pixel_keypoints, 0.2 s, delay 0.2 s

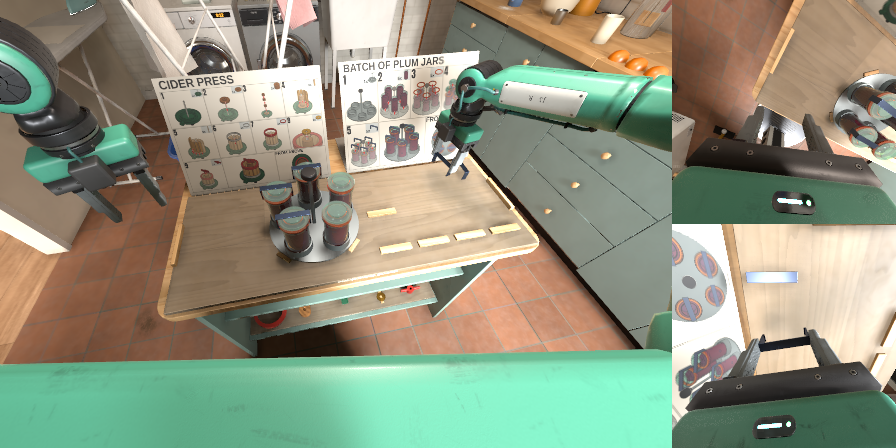R 307 -183 704, 0 59 81, 37 75 -55, 71. L -328 -30 411, 0 60 80, 85 -41 32, 57. Camera 540, 0 -60 -80

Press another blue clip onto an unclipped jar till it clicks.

R606342417580396416600416440 L243378501327458500276485501
